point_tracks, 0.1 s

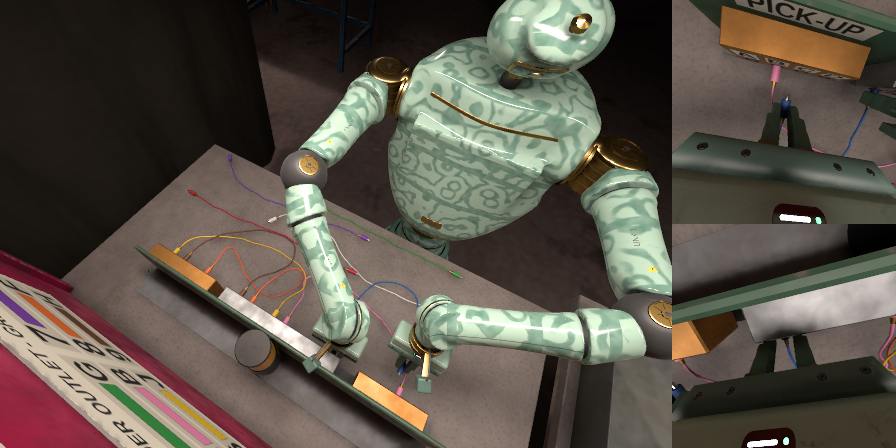R -1 299 728, -8 59 80, -86 -45 24, 24. L 152 315 681, -17 69 71, -86 -45 24, 11. Base. Camera 842, 4 -52 -85
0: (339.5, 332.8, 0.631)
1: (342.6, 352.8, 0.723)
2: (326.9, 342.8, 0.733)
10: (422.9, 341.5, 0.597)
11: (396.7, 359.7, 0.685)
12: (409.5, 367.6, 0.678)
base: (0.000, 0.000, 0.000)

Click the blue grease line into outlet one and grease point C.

0: (340.1, 325.5, 0.618)
1: (342.8, 346.9, 0.710)
2: (327.2, 336.3, 0.721)
10: (422.9, 341.4, 0.597)
11: (398.9, 361.0, 0.684)
12: (407.3, 366.1, 0.679)
